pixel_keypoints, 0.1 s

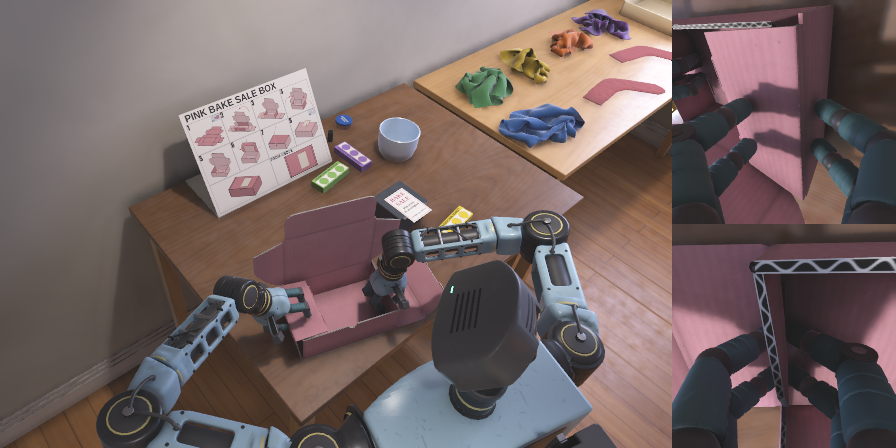R 115 192 1300, -9 62 78, -93 23 -29, 0, tips 18 -7 131, 19 7 130, -19 7 127, -19 -7 127. L -100 204 1185, 41 32 85, -84 50 22, 47, tips 19 31 131, 19 -32 131, -19 -31 131, -19 31 132. Base. Camera 1093, 7 -68 -73

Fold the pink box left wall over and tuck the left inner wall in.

R554578505548614505541617505t500502500i500489495m500489494r500511495 L445624498448639504472625512t500500500i500501500m500500500r500500499 B500500500
